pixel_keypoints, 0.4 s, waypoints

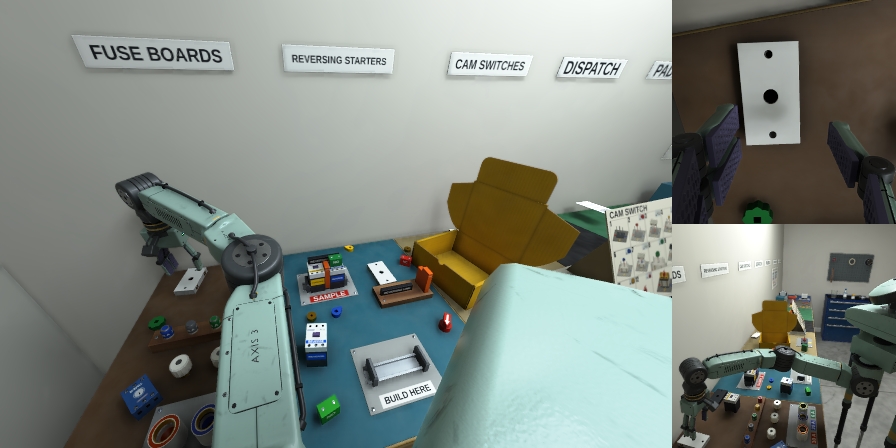R -441 121 666, -1 80 60, 100 -4 6, 65. Base. Camera 523, 0 -87 -50

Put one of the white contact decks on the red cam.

R338537568339581561368577565 B500500500
